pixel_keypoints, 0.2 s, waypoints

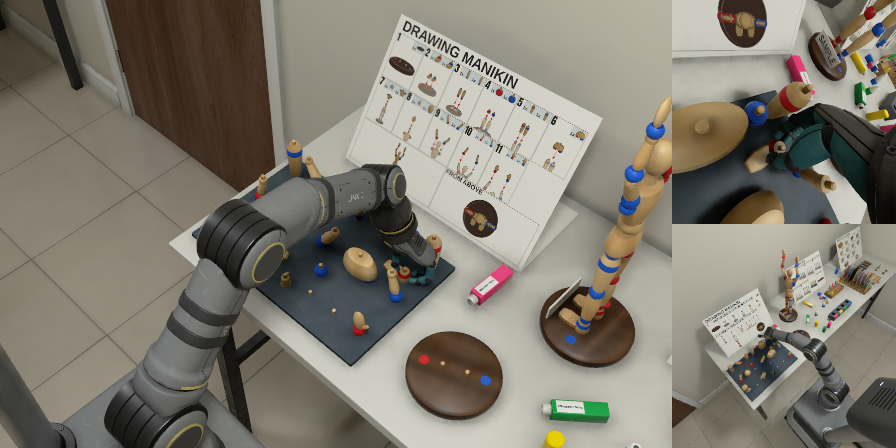R 120 83 1327, -25 55 80, 89 45 -3, 19, tips 13 23 105, 21 54 105, 5 55 105. Base. Camera 1885, -1 -65 -76

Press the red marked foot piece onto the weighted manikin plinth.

R592515501562566500575576501t501511498i499497499m500498499 B500500500
